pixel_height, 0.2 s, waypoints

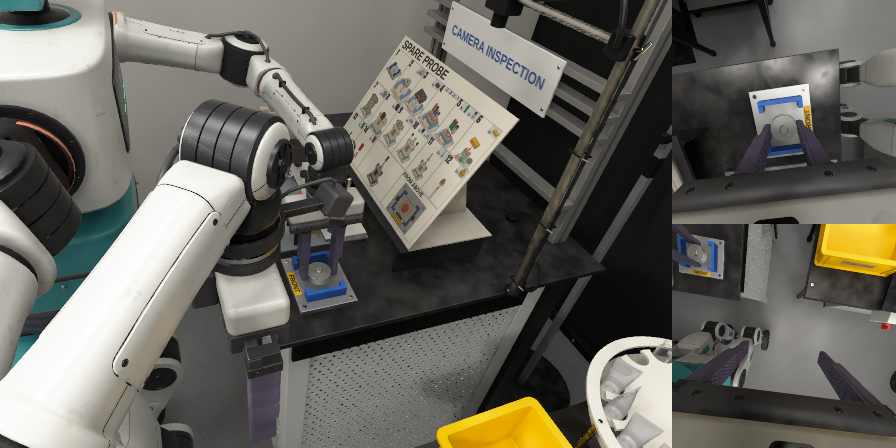R -53 429 283, 0 100 0, 36 0 -93, 128. L 25 619 626, 0 100 0, -94 0 -35, 46. Base. Camera 653, 6 63 78, 100 -9 0

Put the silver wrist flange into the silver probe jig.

R246366224 L317270029500500500489 B500500500
